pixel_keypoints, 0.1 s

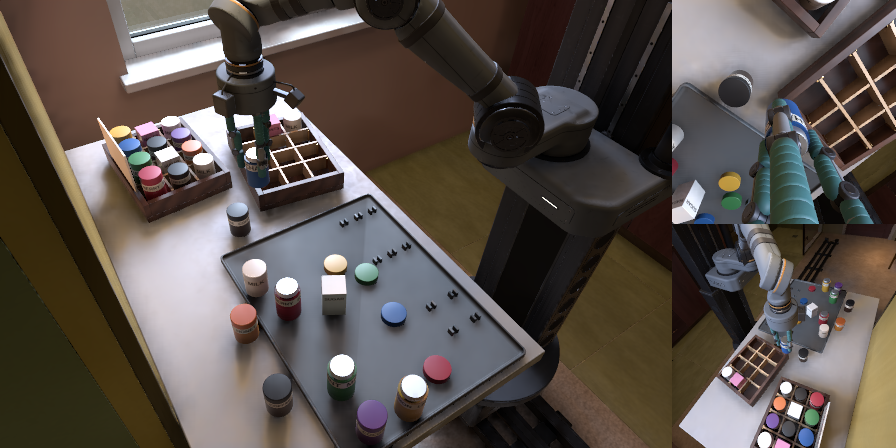R -157 -123 1014, -2 70 71, -45 -64 62, 44. Camera 779, 2 -70 -72

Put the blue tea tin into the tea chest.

R412305540424392540412370534
